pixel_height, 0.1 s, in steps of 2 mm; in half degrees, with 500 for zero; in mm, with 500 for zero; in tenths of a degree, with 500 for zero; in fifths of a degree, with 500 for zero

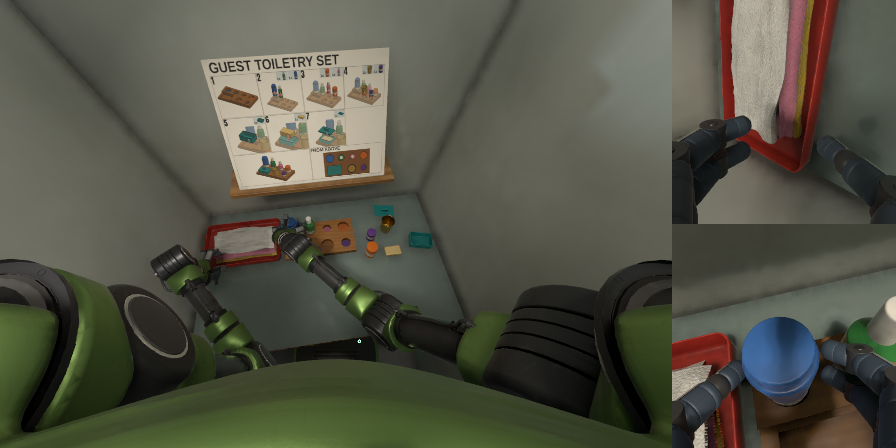R -187 824 456, 3 68 73, 100 0 -3, 59, tips 0 -39 145, 12 37 146, -12 37 146. L -440 788 283, -9 80 60, 12 60 -79, 53, tips 0 36 146, 12 -34 147, -12 -34 147. Base. Head 0 60. Camera 1711, 0 87 50, 100 0 0

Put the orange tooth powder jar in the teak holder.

R290226447500500500501t500500500i500500500m500500500 L215262461500500500501t500499500i500500500m500500500 B500500500 E501500
